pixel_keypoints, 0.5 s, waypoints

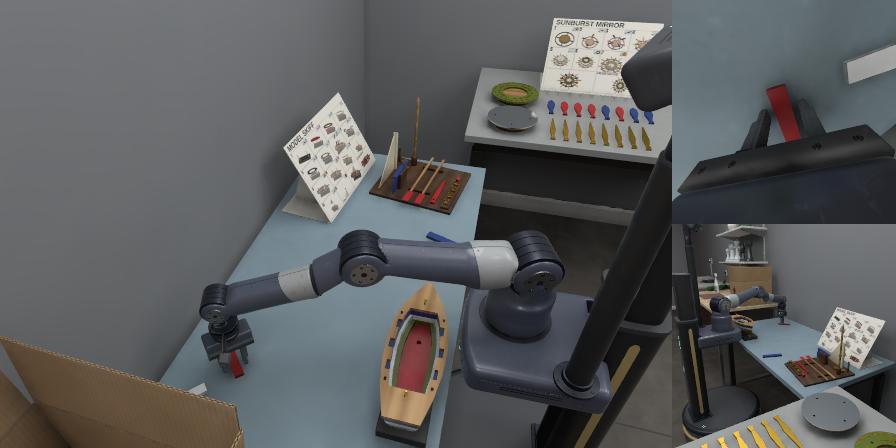R -253 346 1222, 4 77 64, -89 32 -33, 42. Base. Camera 1788, -4 -77 -64

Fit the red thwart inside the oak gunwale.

R390660500402703494395708506 B500500500
